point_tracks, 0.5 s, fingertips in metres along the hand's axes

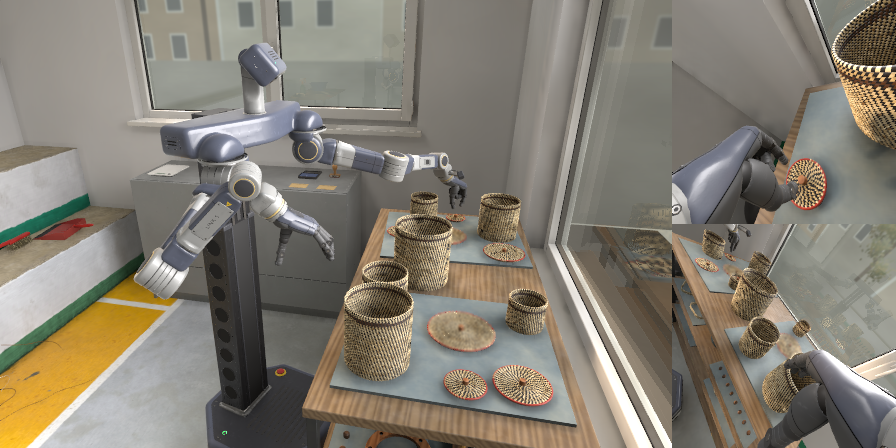R -77 77 1082, 4 92 40, 96 -15 25, 96, tips 15 -12 123, 21 106 124, 4 106 125, -13 107 122, -28 104 102. L 509 -81 1922, 4 91 41, -84 25 -48, 15, tips 15 -26 125, 15 -68 126, 6 -43 74, -10 -40 66, -22 -39 60. Base. Camera 752, -1 -92 -39
0: (298.7, 208.2, 1.034)
1: (278.1, 259.6, 1.067)
2: (325.9, 251.3, 1.096)
3 thumb: (0.015, -0.012, 0.123)
4 index: (0.021, 0.106, 0.124)
5 middle: (0.004, 0.106, 0.125)
6 ring: (-0.013, 0.107, 0.122)
7 little: (-0.028, 0.104, 0.102)
10: (458.2, 176.4, 1.874)
11: (453.3, 204.6, 1.914)
12: (459.2, 202.7, 1.931)
13 thumb: (0.015, -0.026, 0.125)
14 index: (0.015, -0.068, 0.126)
15 middle: (0.006, -0.043, 0.074)
16 ring: (-0.010, -0.040, 0.066)
17 little: (-0.022, -0.039, 0.060)
base: (0.000, 0.000, 0.000)

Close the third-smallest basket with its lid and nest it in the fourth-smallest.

0: (298.7, 208.2, 1.034)
1: (278.1, 259.6, 1.067)
2: (325.9, 251.3, 1.097)
10: (457.7, 178.9, 1.876)
11: (452.9, 207.0, 1.917)
12: (458.6, 205.2, 1.933)
13 thumb: (0.015, -0.029, 0.125)
14 index: (0.015, -0.066, 0.126)
15 middle: (0.007, -0.043, 0.073)
17 little: (-0.021, -0.039, 0.059)
